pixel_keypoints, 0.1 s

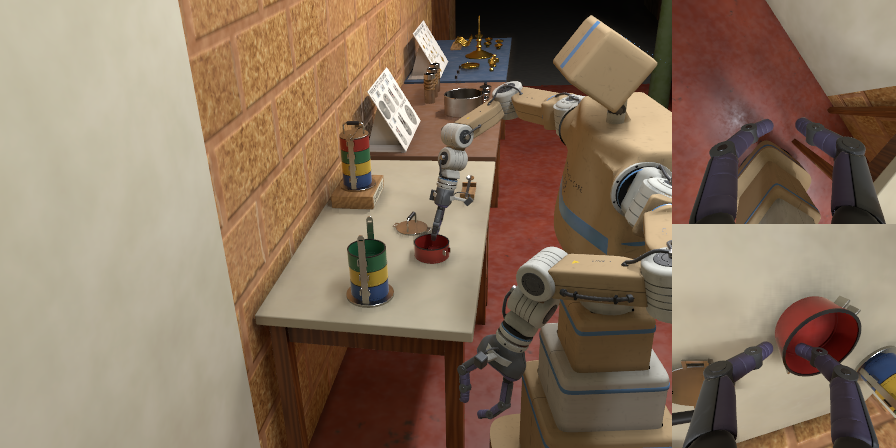R 301 33 2003, -19 95 24, -26 18 -95, 25, tips 0 -21 146, 0 21 147. L 258 336 1227, -35 85 40, -63 -52 57, 25, tips 0 21 145, 0 -20 146. Base. Camera 1722, -9 -89 -44

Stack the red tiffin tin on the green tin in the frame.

R606463502598516505596522500t500499500i500500500 L665693500627753501647781499t500501500i500500500 B500500500
